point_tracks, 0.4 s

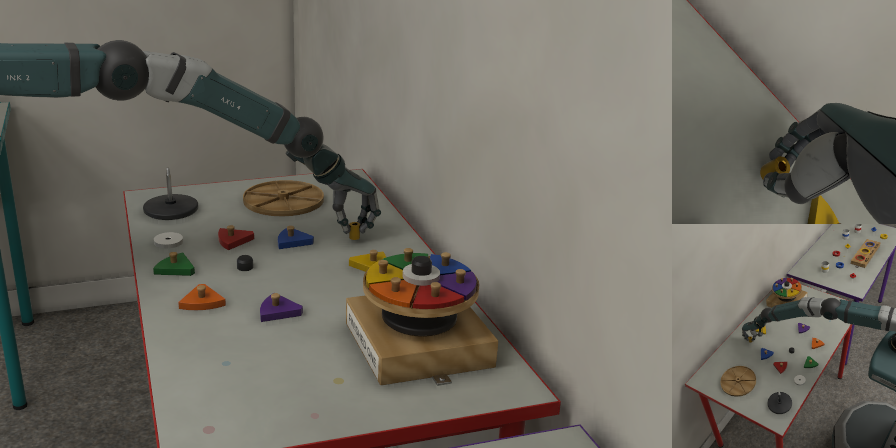R 37 4 1755, 0 91 41, 93 -15 35, 14, tips 15 31 124, 24 60 125, 6 61 124. Base. Camera 761, 0 -91 -41
0: (354.3, 169.2, 1.705)
1: (345.7, 226.2, 1.749)
2: (361.2, 223.7, 1.761)
3: (0.015, 0.031, 0.124)
4: (0.024, 0.060, 0.125)
5: (0.006, 0.061, 0.124)
base: (0.000, 0.000, 0.000)

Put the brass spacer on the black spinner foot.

0: (326.1, 147.7, 1.710)
1: (321.7, 204.8, 1.755)
2: (330.7, 203.1, 1.763)
3: (0.016, 0.041, 0.121)
4: (0.023, 0.054, 0.123)
5: (0.006, 0.056, 0.122)
